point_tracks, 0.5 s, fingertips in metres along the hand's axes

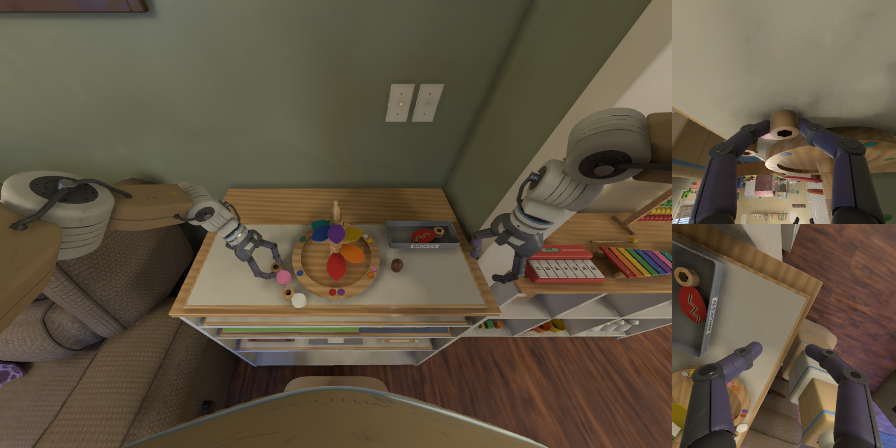R 352 95 524, 0 66 75, 36 70 -61, 50, tips 0 -34 146, 0 33 147. L -186 133 684, 49 67 57, 25 -73 64, 26, tips 0 22 145, 0 -20 146. Base. Head 0 49. Camera 633, 0 -66 -75
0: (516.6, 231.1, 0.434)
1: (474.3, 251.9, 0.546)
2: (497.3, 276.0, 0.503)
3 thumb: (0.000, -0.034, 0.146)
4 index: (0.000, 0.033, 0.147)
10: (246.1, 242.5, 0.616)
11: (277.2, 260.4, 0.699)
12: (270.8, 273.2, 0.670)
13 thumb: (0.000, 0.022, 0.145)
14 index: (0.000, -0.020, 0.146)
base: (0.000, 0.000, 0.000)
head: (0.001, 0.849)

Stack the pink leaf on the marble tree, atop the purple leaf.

0: (516.5, 231.0, 0.434)
1: (474.1, 251.8, 0.546)
2: (497.3, 276.1, 0.503)
3 thumb: (0.000, -0.033, 0.146)
10: (244.4, 233.1, 0.574)
11: (276.7, 255.1, 0.653)
12: (272.3, 264.1, 0.633)
13 thumb: (0.000, 0.006, 0.140)
14 index: (0.000, 0.002, 0.138)
head: (0.002, 0.848)
